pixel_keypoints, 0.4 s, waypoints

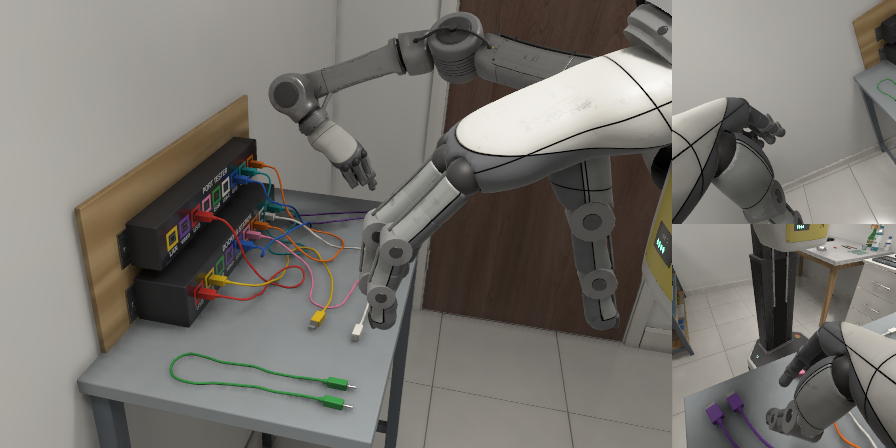R 60 -92 1230, 39 62 68, 52 46 -72, 16, tips 15 28 134, 16 74 136, 7 47 80, -11 44 71. L 90 40 343, -3 89 46, 100 7 -6, 104, tips 9 10 133, 25 -112 135, 6 -113 135, -11 -113 131. Base. Camera 585, 4 -89 -46

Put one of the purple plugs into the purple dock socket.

R516376547542437528545450519t500500500i500500500m500500500r499500500 L691293501 B500500500
